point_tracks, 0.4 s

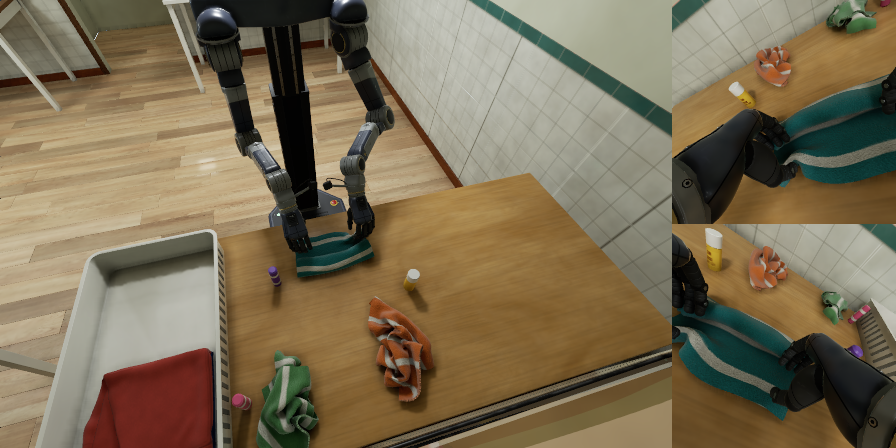R -103 62 1054, 19 57 80, 26 75 -60, 36, tips 15 21 124, 21 72 126, 4 72 125, -13 72 122, -28 75 109. L 63 28 1071, -14 67 73, -43 -70 56, 33, tips 15 -23 124, 21 -70 125, 4 -71 126, -13 -72 122, -28 -73 109. Base. Camera 1733, -1 -59 -80
0: (296.0, 220.9, 0.958)
1: (304.3, 234.5, 1.071)
2: (307.5, 247.0, 1.037)
3: (0.015, 0.021, 0.124)
4: (0.021, 0.072, 0.126)
5: (0.004, 0.072, 0.125)
6: (-0.013, 0.072, 0.122)
7: (-0.028, 0.075, 0.109)
10: (359.1, 207.1, 0.983)
11: (349.1, 225.5, 1.086)
12: (356.0, 236.2, 1.056)
13: (0.015, -0.023, 0.124)
14: (0.021, -0.070, 0.125)
15: (0.004, -0.071, 0.126)
16: (-0.013, -0.072, 0.122)
17: (-0.028, -0.073, 0.109)
base: (0.000, 0.000, 0.000)

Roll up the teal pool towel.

0: (296.7, 222.4, 0.969)
1: (304.6, 234.8, 1.083)
2: (307.8, 247.4, 1.050)
4: (0.022, 0.073, 0.125)
7: (-0.028, 0.075, 0.110)
10: (358.8, 208.8, 0.993)
11: (348.4, 226.3, 1.096)
12: (355.7, 236.9, 1.068)
14: (0.022, -0.071, 0.125)
16: (-0.013, -0.072, 0.121)
